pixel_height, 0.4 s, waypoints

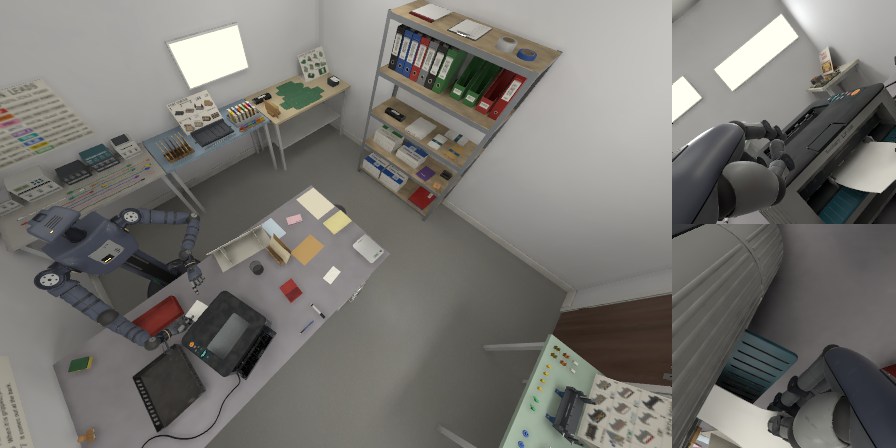R -831 1593 197, 61 3 79, -10 99 4, 0, tips 14 38 125, 21 49 125, 3 49 126, -13 47 122, -28 49 110. L -781 1473 368, 32 82 -48, -45 58 68, 0, tips 32 -78 94, 29 -110 121, 5 -40 64, -10 -37 59, -22 -37 55. Base. Camera 1700, 5 86 50, 100 -6 0

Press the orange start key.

R192317108500500500519t501486500i500517503m500523502r499520502l497522502 L199285227t501500500i501500500m500500500r500500500l500500500 B500500500
